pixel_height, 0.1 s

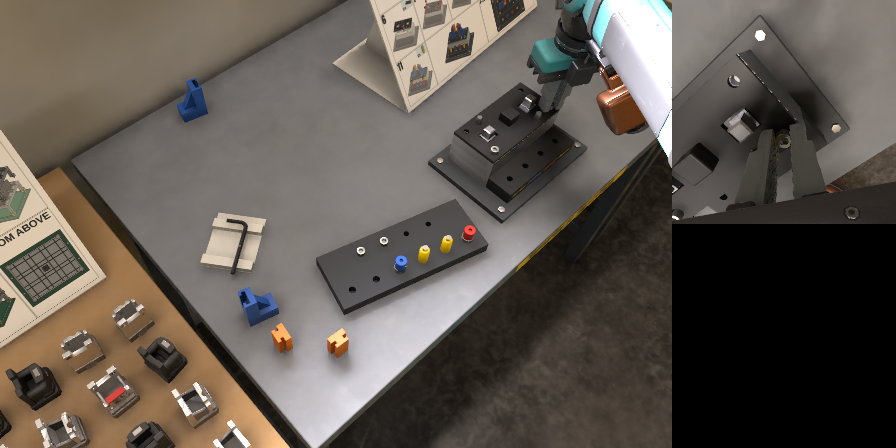R 357 728 710, 1 100 0, 97 -1 26, 12. Camera 823, 0 84 54, 100 0 0

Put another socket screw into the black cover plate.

R550101094500495500488
